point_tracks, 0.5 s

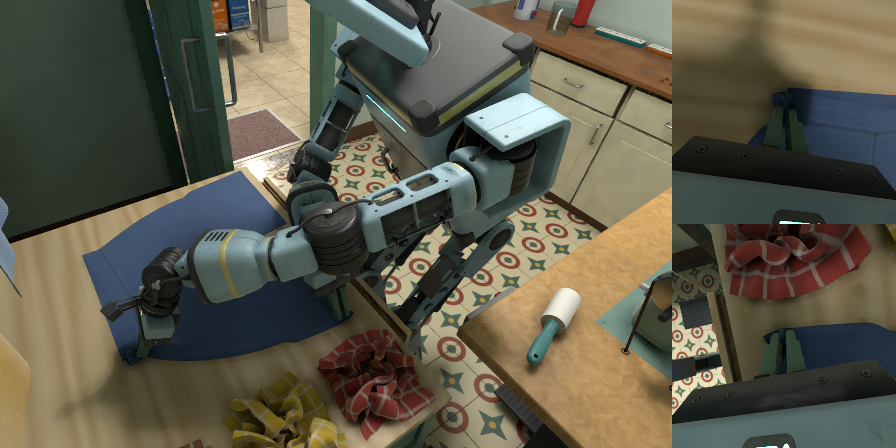R 11 193 963, 21 91 36, -81 37 -45, 8. L -387 248 877, -43 78 46, -44 -62 65, 6. Base. Camera 974, 4 -74 -68
0: (328.4, 262.8, 0.919)
1: (345.2, 307.8, 0.969)
2: (334.9, 313.7, 0.956)
10: (155.9, 305.3, 0.822)
11: (140.5, 341.8, 0.886)
12: (142.6, 352.3, 0.869)
base: (0.000, 0.000, 0.000)

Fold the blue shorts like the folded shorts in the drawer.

0: (327.6, 250.9, 0.898)
1: (344.6, 297.8, 0.947)
2: (334.4, 303.4, 0.935)
10: (153.4, 299.6, 0.812)
11: (138.1, 336.3, 0.876)
12: (140.1, 347.1, 0.859)
